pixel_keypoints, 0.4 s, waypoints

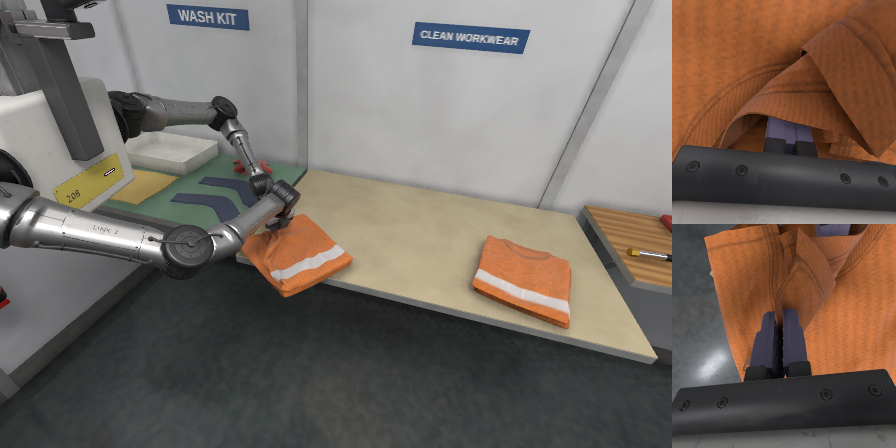R -209 6 1085, -34 51 79, 78 -32 54, 5. L -218 20 1209, 32 94 11, -78 32 -53, 0. Base. Camera 1555, 5 -82 -57

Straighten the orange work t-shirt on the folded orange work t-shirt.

R444472500434502502439500497 L428463497437510497441507497 B500500500
